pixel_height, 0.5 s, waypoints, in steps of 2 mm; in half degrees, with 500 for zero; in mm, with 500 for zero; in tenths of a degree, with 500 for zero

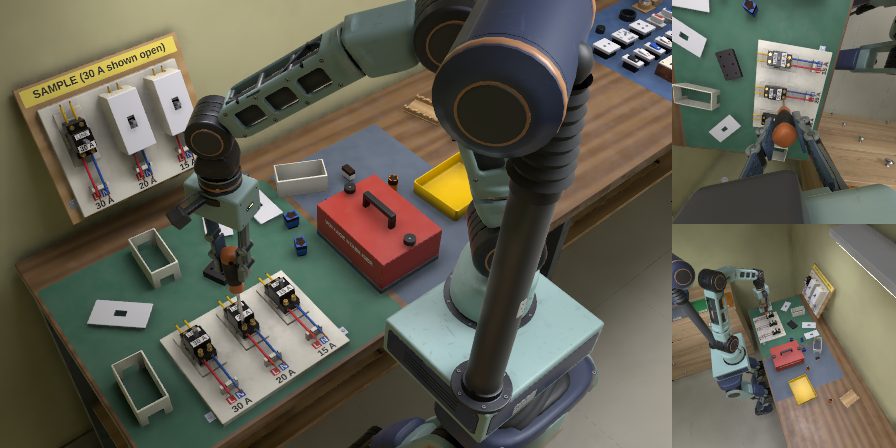R -163 896 790, 0 100 0, 89 0 -46, 32. Base. Camera 1920, 0 71 70, 100 -1 0

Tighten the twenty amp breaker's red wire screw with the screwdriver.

R235263512500365500468 B500500500
